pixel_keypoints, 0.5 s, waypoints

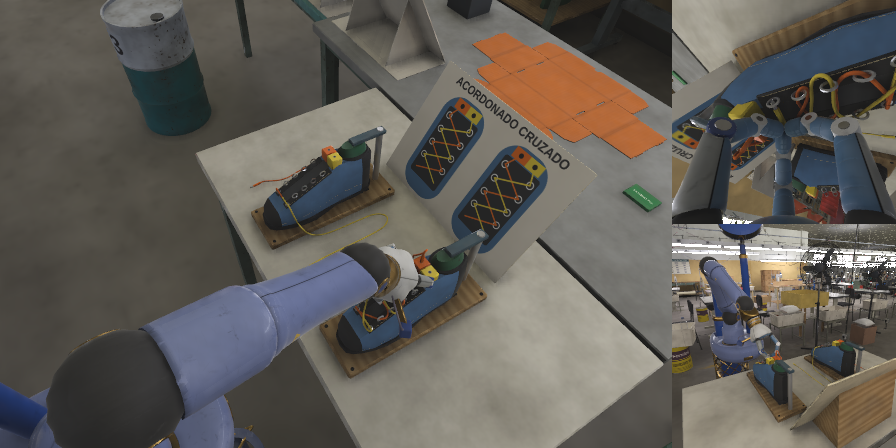R 124 95 824, 36 14 92, -91 -17 38, 0, tips 0 -9 132, 9 5 133, -5 2 133. Base. Camera 856, 0 -61 -79

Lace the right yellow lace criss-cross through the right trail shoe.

R554580495573584497566581495t500503498i495498497m506498496 B500500500
